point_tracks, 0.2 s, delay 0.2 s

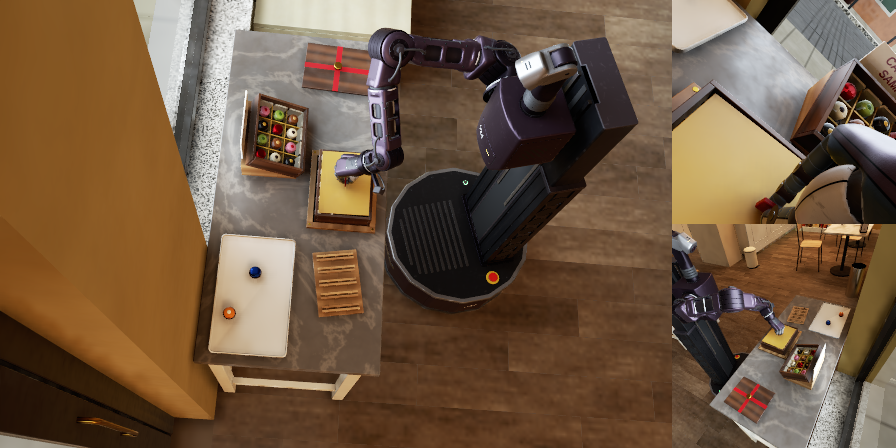R 27 -117 1952, -3 31 95, -99 -16 2, 0, tips 13 33 105, 14 46 106, 5 37 58, -8 34 51, -18 34 46. Base. Camera 2683, 8 -34 -94
0: (346.6, 162.7, 1.838)
1: (348.4, 180.6, 1.952)
2: (341.1, 179.4, 1.953)
3: (0.013, 0.033, 0.105)
4: (0.014, 0.046, 0.106)
5: (0.005, 0.037, 0.058)
6: (-0.008, 0.034, 0.051)
7: (-0.018, 0.034, 0.046)
base: (0.000, 0.000, 0.000)

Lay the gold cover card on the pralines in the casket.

0: (347.2, 163.4, 1.843)
1: (347.7, 181.9, 1.957)
2: (340.4, 180.7, 1.957)
3: (0.013, 0.040, 0.103)
4: (0.014, 0.039, 0.104)
6: (-0.008, 0.035, 0.051)
